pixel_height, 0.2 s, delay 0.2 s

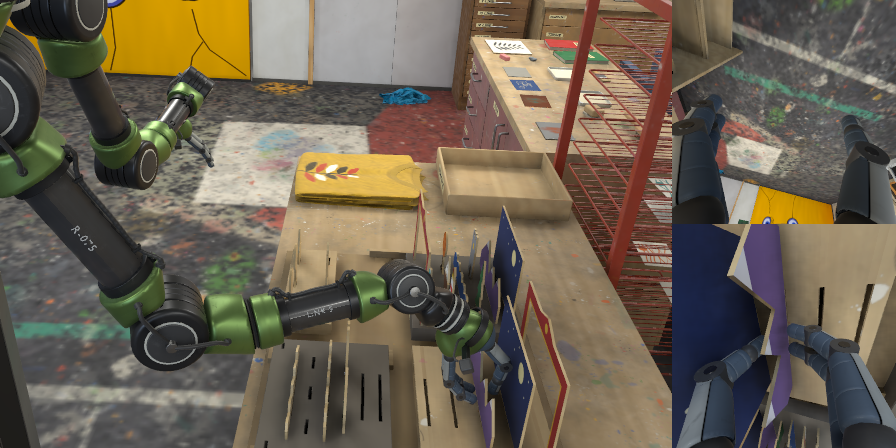R 258 768 856, 30 95 -1, -95 30 4, 19, tips 0 -24 145, 12 12 147, -12 12 147. L -375 755 1666, 7 97 24, -97 11 -20, 126, tips 0 75 145, 12 -74 147, -12 -74 147. Camera 845, 2 48 88, 100 -4 0

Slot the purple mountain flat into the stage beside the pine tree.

R477388077500500500481t500510500i500486493m500485493 L181163089
